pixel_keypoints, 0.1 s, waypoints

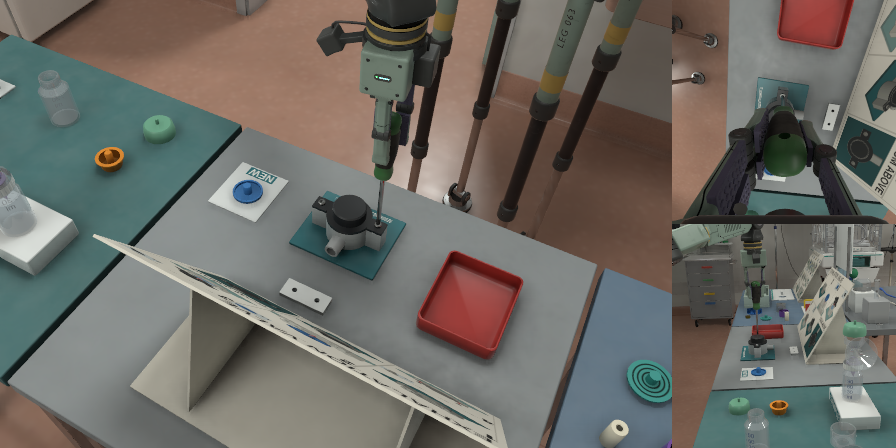R 62 -104 756, -1 65 76, -33 72 -62, 31. Camera 734, 2 -63 -77

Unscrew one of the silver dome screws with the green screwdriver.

R555254499543360497556393505
